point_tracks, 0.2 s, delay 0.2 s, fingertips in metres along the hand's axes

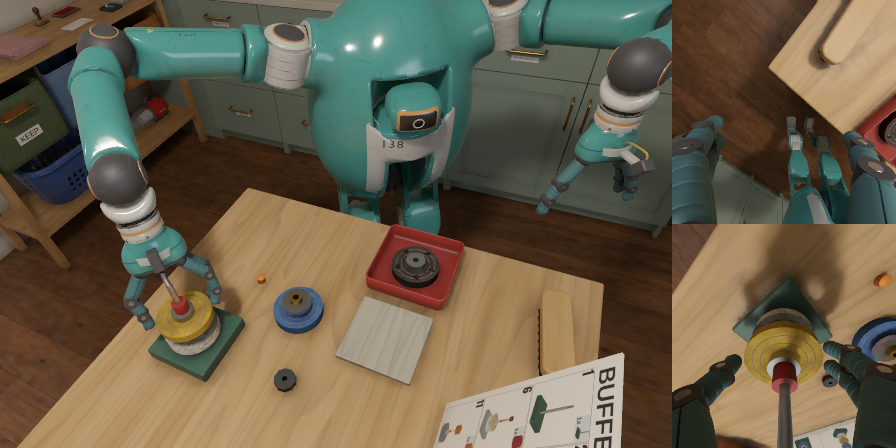R -252 135 734, 19 83 52, 88 -37 28, 90, tips 0 -56 145, 12 50 146, -12 52 146. L 421 -44 762, 8 71 70, -97 21 -10, 126, tips 0 75 145, 12 -74 147, -12 -74 147. Base. Camera 690, -8 -70 -71
0: (151.1, 246.3, 0.671)
1: (146.9, 320.0, 0.718)
2: (212.8, 291.4, 0.749)
3 thumb: (0.000, -0.056, 0.145)
4 index: (0.012, 0.050, 0.146)
5 middle: (-0.012, 0.052, 0.146)
10: (607.9, 137.4, 0.678)
11: (543.3, 205.6, 0.755)
12: (622.6, 188.3, 0.769)
13 thumb: (0.000, 0.075, 0.145)
14 index: (0.012, -0.074, 0.147)
15 middle: (-0.012, -0.074, 0.147)
base: (0.000, 0.000, 0.000)

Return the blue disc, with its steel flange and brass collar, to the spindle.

0: (128.8, 203.6, 0.611)
1: (122.6, 288.5, 0.657)
2: (201.4, 256.4, 0.690)
3 thumb: (0.000, -0.058, 0.145)
4 index: (0.012, 0.058, 0.146)
5 middle: (-0.012, 0.058, 0.146)
10: (608.0, 137.2, 0.678)
11: (543.4, 205.4, 0.755)
12: (622.7, 188.1, 0.769)
